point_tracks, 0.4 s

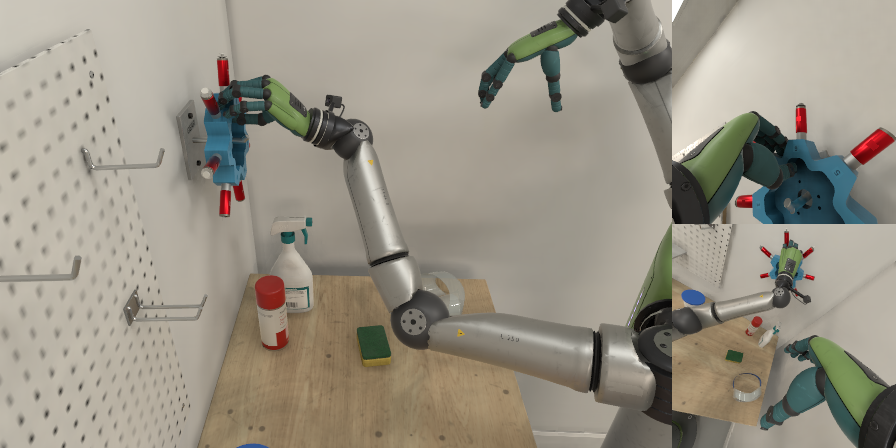R 318 -209 870, 1 83 55, -98 -11 19, 96, tips 15 -12 123, 21 106 124, 4 106 125, -13 107 122, -28 104 102. L -183 -197 851, -98 16 12, 20 66 73, 16, tips 15 -26 124, 21 -55 125, 5 -58 125, -12 -69 121, -27 -60 109. Camera 888, -1 -83 -55
0: (534.3, 28.8, 0.804)
1: (555.4, 104.1, 0.859)
2: (485.0, 99.4, 0.881)
3: (0.015, -0.012, 0.123)
4: (0.021, 0.106, 0.124)
5: (0.004, 0.106, 0.125)
6: (-0.013, 0.107, 0.122)
7: (-0.028, 0.104, 0.102)
10: (295.6, 92.3, 0.837)
11: (230.0, 114.7, 0.864)
12: (222.6, 97.2, 0.838)
13: (0.015, -0.026, 0.124)
14: (0.021, -0.055, 0.125)
15: (0.005, -0.058, 0.125)
16: (-0.012, -0.069, 0.121)
17: (-0.027, -0.060, 0.109)

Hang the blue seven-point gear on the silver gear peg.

0: (534.6, 28.8, 0.804)
1: (555.6, 104.1, 0.859)
2: (485.2, 99.4, 0.881)
10: (280.1, 94.4, 0.840)
11: (213.6, 112.9, 0.862)
12: (209.0, 102.8, 0.847)
13: (0.014, -0.060, 0.110)
14: (0.020, -0.043, 0.120)
15: (0.005, -0.053, 0.123)
16: (-0.012, -0.065, 0.120)
17: (-0.025, -0.057, 0.108)
